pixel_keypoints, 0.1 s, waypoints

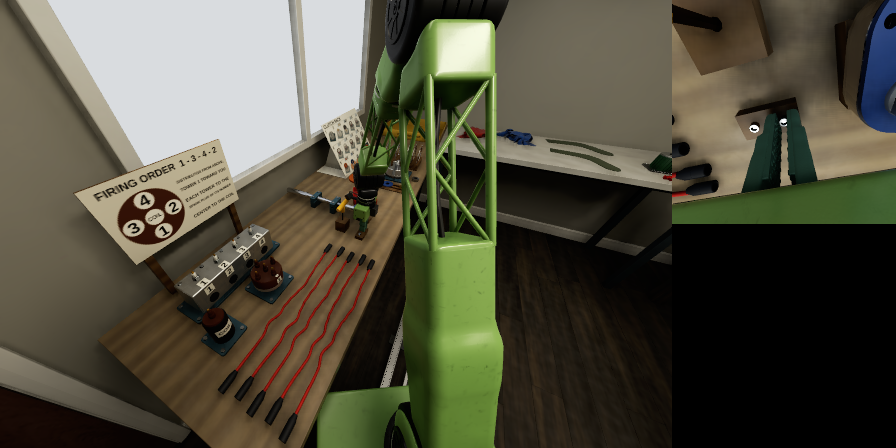R 109 25 899, 0 77 64, 46 -57 68, 9. Base. Head -4 40. Camera 605, 0 -77 -64

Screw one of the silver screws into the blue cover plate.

R528468492525507498527504489 B500500500 E502500
